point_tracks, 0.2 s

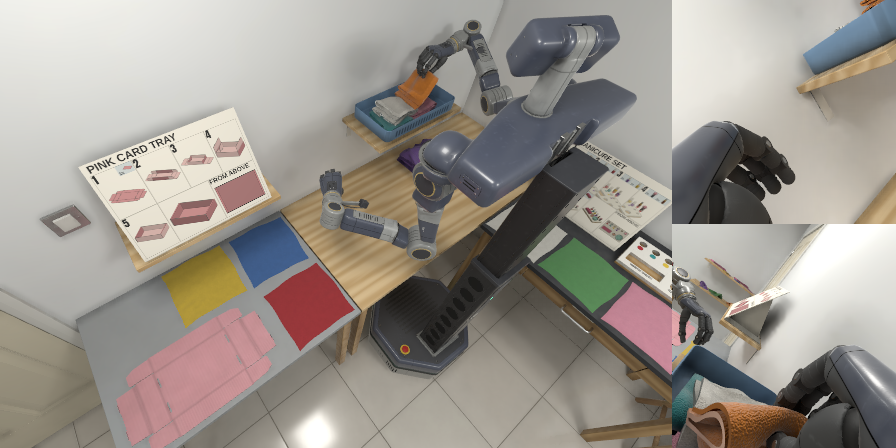R 349 -581 1323, -50 72 49, -69 1 -73, 7, tips 14 38 123, 21 59 125, 4 61 125, -13 56 122, -28 57 109. L 7 -141 1241, 7 0 100, 9 100 0, 35, tips 15 -22 124, 21 -72 126, 4 -72 125, -13 -72 122, -28 -74 110. Base. Camera 1225, 2 -58 -81
0: (444.5, 44.5, 1.264)
1: (426.0, 75.4, 1.332)
2: (422.6, 73.3, 1.313)
3: (0.014, 0.038, 0.123)
4: (0.021, 0.059, 0.125)
5: (0.004, 0.061, 0.125)
6: (-0.013, 0.056, 0.122)
7: (-0.028, 0.057, 0.109)
10: (334.4, 180.5, 1.121)
11: (337.6, 192.0, 1.241)
12: (336.2, 177.0, 1.241)
13: (0.015, -0.022, 0.124)
14: (0.021, -0.072, 0.126)
15: (0.004, -0.072, 0.125)
16: (-0.013, -0.072, 0.122)
17: (-0.028, -0.074, 0.110)
base: (0.000, 0.000, 0.000)

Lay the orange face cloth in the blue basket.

0: (445.7, 46.7, 1.279)
1: (427.4, 77.1, 1.347)
2: (424.8, 75.7, 1.333)
3: (0.016, 0.051, 0.118)
4: (0.020, 0.051, 0.122)
5: (0.004, 0.057, 0.123)
6: (-0.013, 0.055, 0.121)
7: (-0.028, 0.058, 0.109)
10: (334.5, 180.5, 1.121)
11: (337.7, 192.0, 1.241)
12: (336.2, 177.0, 1.241)
17: (-0.028, -0.073, 0.110)
